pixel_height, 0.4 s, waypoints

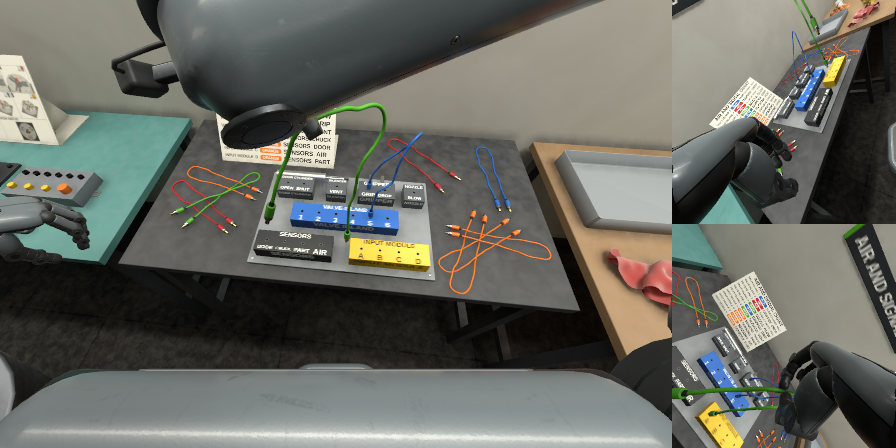R -28 220 296, 33 94 4, -8 -1 100, 0, tips 16 36 107, 24 53 108, 6 45 64, -14 43 56. L -470 409 212, -1 100 -1, -65 -1 -76, 25, tips 17 -26 123, 25 -67 125, 6 -67 124, -14 -68 121. Base. Head 0 57. Camera 715, 0 84 54, 100 0 0

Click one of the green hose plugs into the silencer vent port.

R316124495500500498500t502506497i500494497m500500500r500500500 L064247306500500500501t499500500i500500500r500501500 B500500500
